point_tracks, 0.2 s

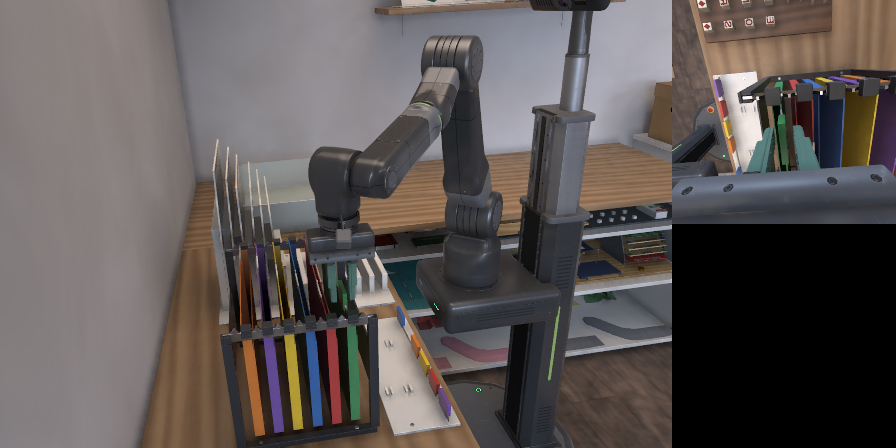R 11 121 963, 4 92 39, -99 11 -13, 22. Base. Camera 766, -5 -92 -40
0: (338.4, 229.5, 0.916)
1: (352.8, 290.3, 0.966)
2: (329.6, 293.2, 0.960)
base: (0.000, 0.000, 0.000)

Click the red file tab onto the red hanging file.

0: (338.3, 221.1, 0.909)
1: (354.0, 282.5, 0.960)
2: (328.4, 285.6, 0.954)
